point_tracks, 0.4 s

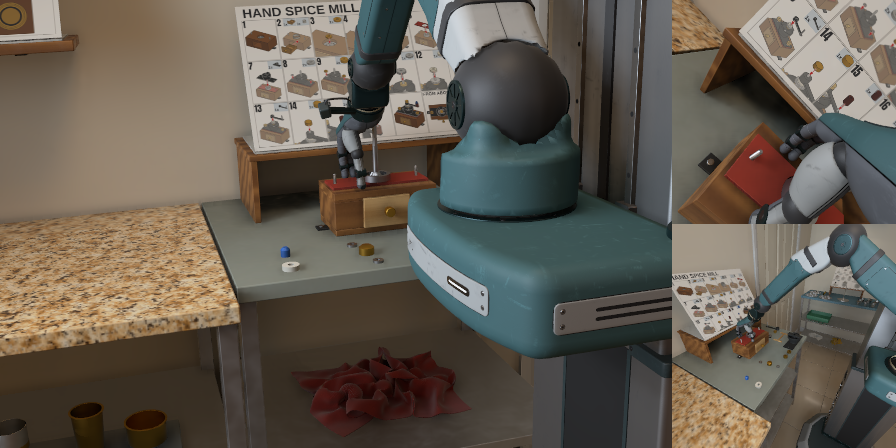R 33 -87 1511, 8 95 29, -25 -26 93, 73, tips 15 2 125, 21 90 126, 4 91 126. Base. Camera 1273, -5 -96 -28
0: (347.8, 110.0, 1.476)
1: (360.2, 180.7, 1.468)
2: (346.3, 170.0, 1.555)
3: (0.015, 0.002, 0.125)
4: (0.021, 0.090, 0.126)
5: (0.004, 0.091, 0.126)
base: (0.000, 0.000, 0.000)

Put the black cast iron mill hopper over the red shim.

0: (349.5, 105.8, 1.408)
1: (363.8, 181.4, 1.388)
2: (345.6, 167.8, 1.496)
3: (0.015, -0.010, 0.124)
4: (0.021, 0.103, 0.125)
5: (0.004, 0.104, 0.126)
